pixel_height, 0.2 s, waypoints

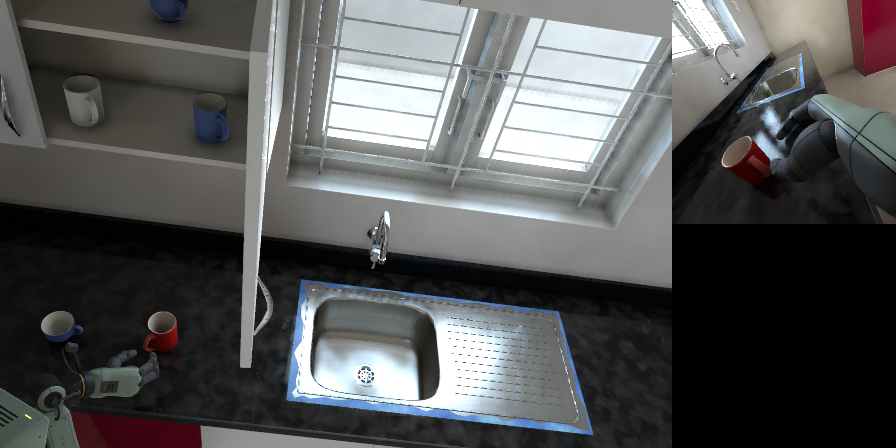R -345 1411 876, 19 49 85, 97 4 -24, 34, tips 20 30 149, 31 83 150, 9 83 150, -13 48 80. Camera 1509, 9 69 72, 99 -13 0

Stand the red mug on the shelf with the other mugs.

R133356099501492501500t500500500i500500500m500500500r499500500
